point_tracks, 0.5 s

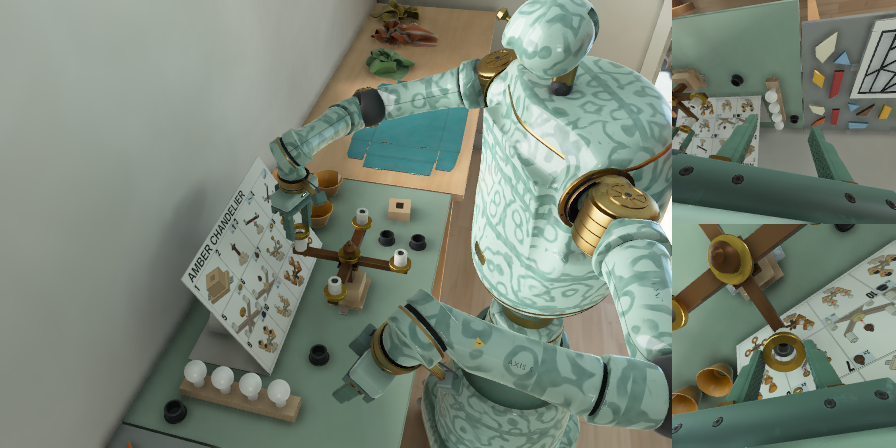R -85 9 1309, 3 76 65, -57 55 -61, 48. L 29 224 844, -37 49 79, -57 55 -61, 62. Base. Camera 1047, -3 -76 -66
0: (293.4, 184.9, 1.231)
1: (306.7, 218.9, 1.330)
2: (288.2, 235.6, 1.288)
10: (390.9, 350.5, 0.748)
11: (338.6, 396.8, 0.819)
12: (369.7, 356.5, 0.869)
base: (0.000, 0.000, 0.000)

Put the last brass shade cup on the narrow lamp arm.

0: (294.8, 189.6, 1.239)
1: (306.0, 224.2, 1.335)
2: (290.3, 238.4, 1.299)
10: (391.0, 350.4, 0.748)
11: (338.7, 396.8, 0.819)
12: (369.8, 356.5, 0.868)
